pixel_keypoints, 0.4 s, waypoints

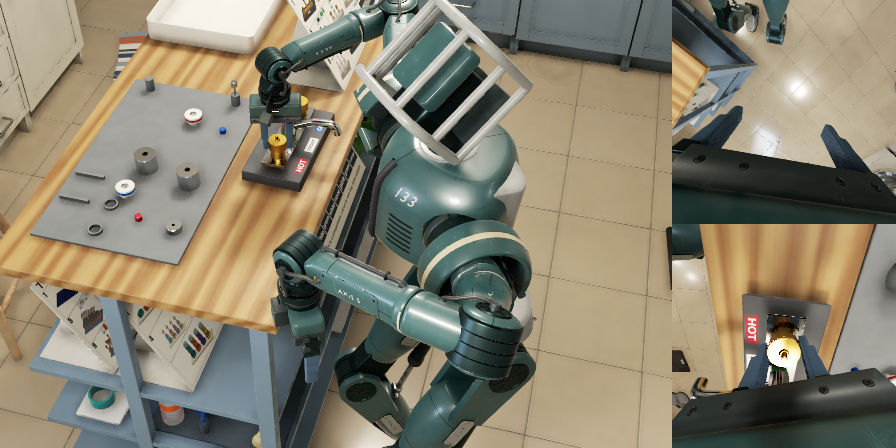R -130 -182 2150, 0 70 71, -100 3 -4, 40. L -53 193 1537, 0 70 71, 25 69 -68, 110. Base. Camera 1485, 0 -70 -71

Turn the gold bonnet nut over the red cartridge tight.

R439314500448386494434369507 L464606500 B500500500
